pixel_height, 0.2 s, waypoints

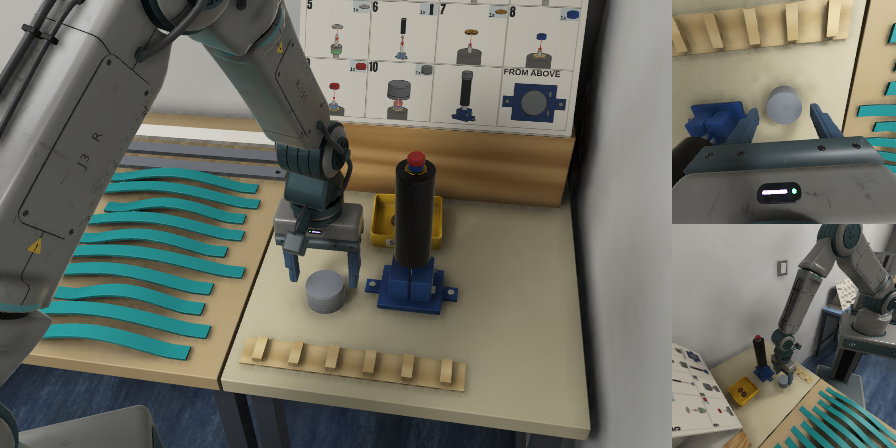R -51 709 660, 1 100 0, -98 0 18, 74. Base. Camera 762, -3 68 73, 100 5 0

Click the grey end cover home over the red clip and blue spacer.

R323277045500500500497 B500500500
